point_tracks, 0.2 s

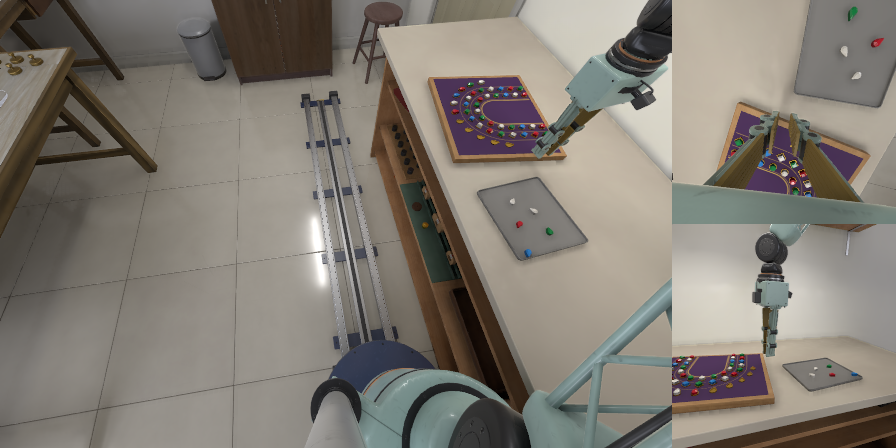R 589 -215 741, 1 45 89, -96 26 -12, 21. Base. Camera 625, 0 -47 -88
0: (580.4, 110.6, 0.634)
1: (552.0, 144.6, 0.743)
2: (539.2, 147.9, 0.738)
base: (0.000, 0.000, 0.000)

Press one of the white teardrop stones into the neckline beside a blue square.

0: (575.3, 121.7, 0.615)
1: (547.4, 156.8, 0.722)
2: (532.8, 158.0, 0.720)
